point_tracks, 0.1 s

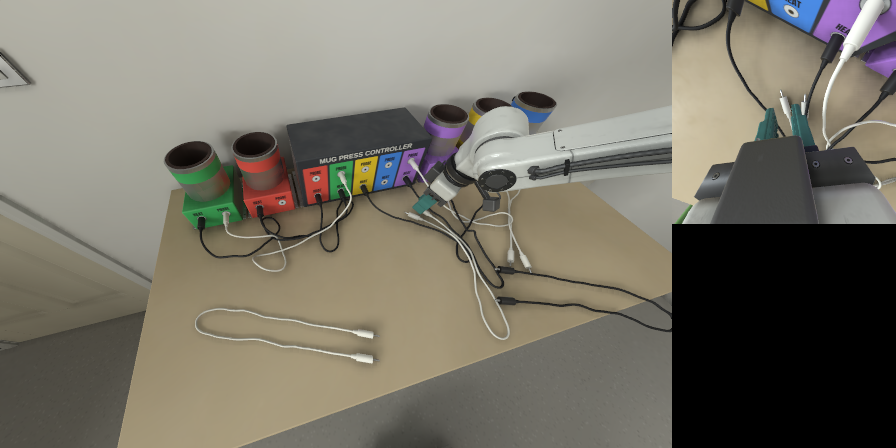R 220 -51 569, -22 41 89, 63 -63 45, 23. Base. Head -14 54. Camera 497, 0 -58 -81
0: (454.4, 174.5, 0.463)
1: (417.6, 208.0, 0.560)
2: (425.4, 197.9, 0.579)
base: (0.000, 0.000, 0.000)
head: (-0.252, 0.949)

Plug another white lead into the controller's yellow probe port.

0: (454.4, 183.8, 0.482)
1: (416.2, 213.5, 0.577)
2: (422.2, 202.7, 0.598)
head: (-0.254, 0.950)
